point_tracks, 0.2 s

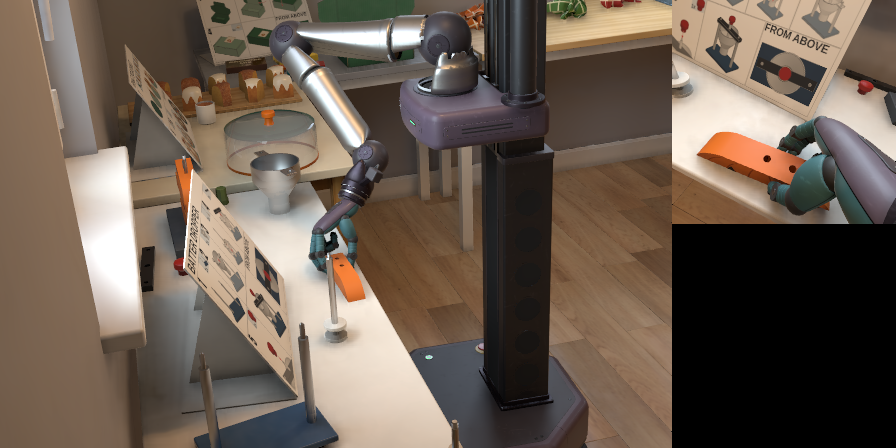R 6 87 1928, 19 98 2, -95 19 -23, 30, tips 15 24 124, 24 69 125, 6 69 125, -9 40 59, -21 39 54. Base. Camera 1668, -8 -90 -42
0: (327.1, 207.7, 1.926)
1: (349.7, 262.8, 1.934)
2: (326.5, 267.6, 1.922)
3: (0.015, 0.024, 0.124)
4: (0.024, 0.069, 0.125)
5: (0.006, 0.069, 0.125)
6: (-0.009, 0.040, 0.059)
7: (-0.021, 0.039, 0.054)
base: (0.000, 0.000, 0.000)

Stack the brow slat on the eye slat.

0: (326.5, 205.4, 1.924)
1: (345.7, 261.3, 1.930)
2: (329.4, 264.6, 1.921)
3: (0.018, 0.057, 0.112)
4: (0.022, 0.052, 0.120)
5: (0.005, 0.053, 0.118)
6: (-0.010, 0.041, 0.057)
7: (-0.021, 0.040, 0.052)
